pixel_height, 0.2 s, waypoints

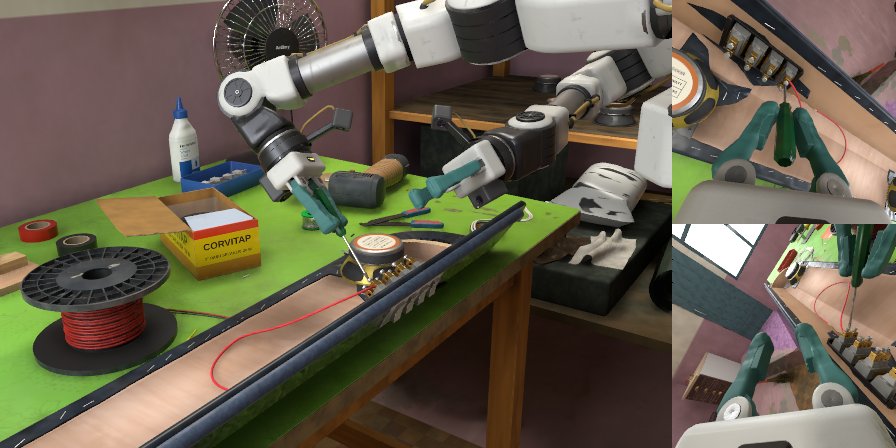R 103 254 785, -76 13 -63, -46 58 67, 22. L -14 297 812, 54 71 -45, -38 -27 -88, 11. Camera 423, -1 35 94, 100 3 0

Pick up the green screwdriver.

R429190170 L331220127534544472489
